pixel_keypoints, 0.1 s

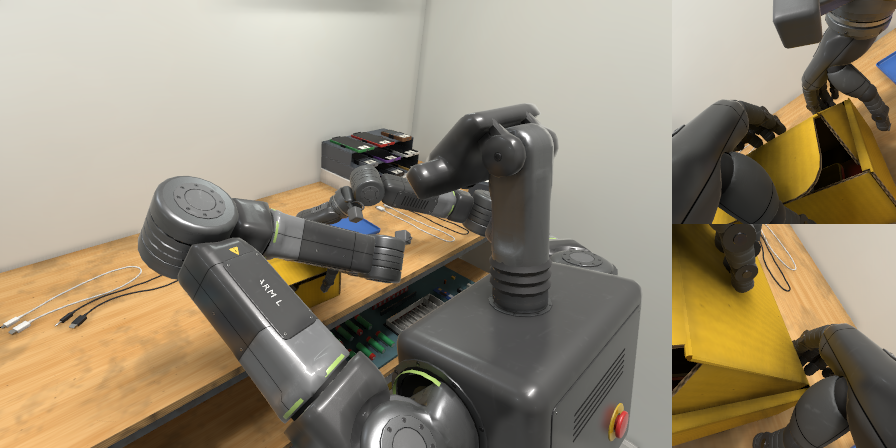R -74 70 961, -20 86 47, -98 -20 -5, 78, tips 15 1 124, 19 96 125, 4 93 125, -12 93 122, -28 94 108. L -54 85 827, -39 58 72, 60 75 -28, 90, tips 15 8 123, 21 -97 125, 4 -98 125, -13 -98 122, -28 -98 106. Base. Camera 1384, 3 -88 -47

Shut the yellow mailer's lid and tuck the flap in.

R477477499487549499450538498t500500500i502495501m500500500r500500500l500500500 L483491522480573513452524517t500495501i500501500m500501500r500501500l500501501 B500500500
